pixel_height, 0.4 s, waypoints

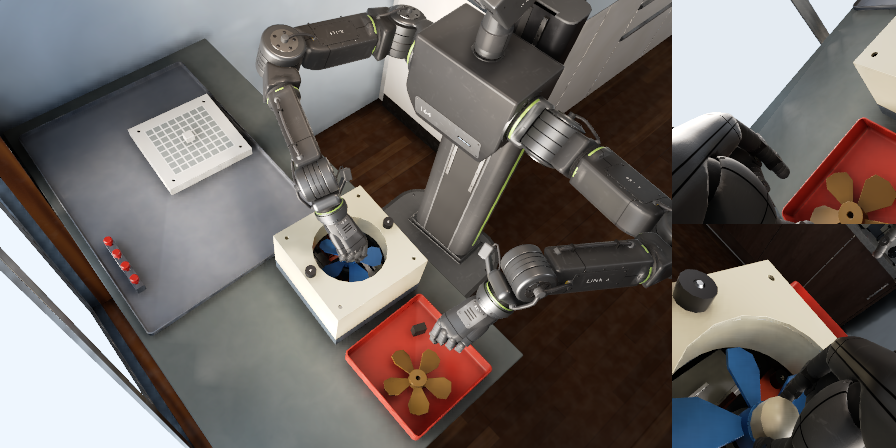R 79 1021 561, -2 100 1, 71 2 -71, 16, tips 13 19 104, 12 59 105, 6 37 55, -8 34 50, -18 33 45. L 245 931 351, 0 100 0, 88 0 47, 24, tips 12 -14 104, 12 -65 105, 6 -37 62, -8 -34 55, -18 -33 50. Base. Camera 1138, 4 85 52, 100 -5 0

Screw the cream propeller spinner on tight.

R349251117499591499485t500514497i503487497m500501498r500500499l500501498 L447333206500500500501t500500500i500499500m500500500r500500500l500500500 B500500500
